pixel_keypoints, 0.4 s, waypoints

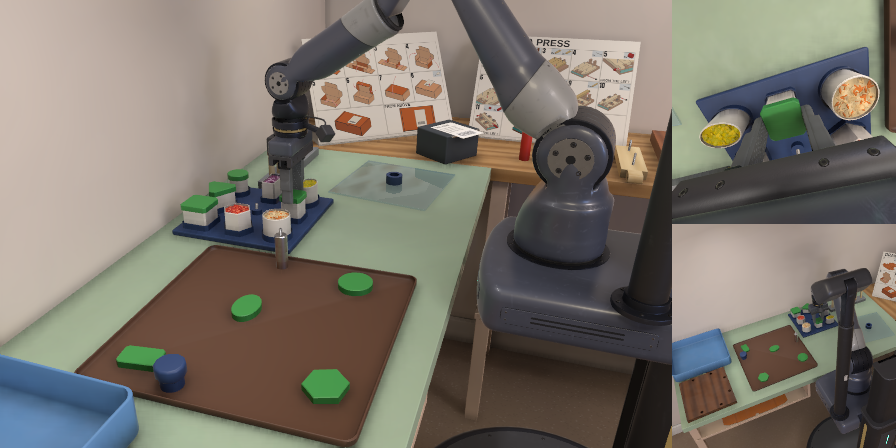R -85 -62 1202, 0 90 43, -33 41 -85, 43. Base. Camera 537, 0 -90 -44

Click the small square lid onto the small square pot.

R455371502461450498452465507 B500500500
